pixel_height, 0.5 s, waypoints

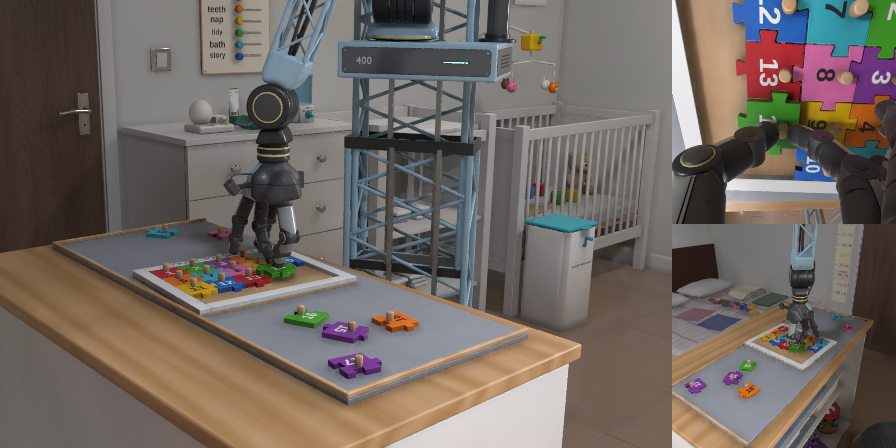R -112 423 1501, 0 100 0, -59 0 81, 6, tips 0 -17 176, 30 94 176, 0 13 178, -30 102 174. Base. Camera 480, 0 24 97, 100 -1 0

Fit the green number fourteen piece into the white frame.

R273257049500500500494t500506497i500500500m500489496r500505497 B500500500
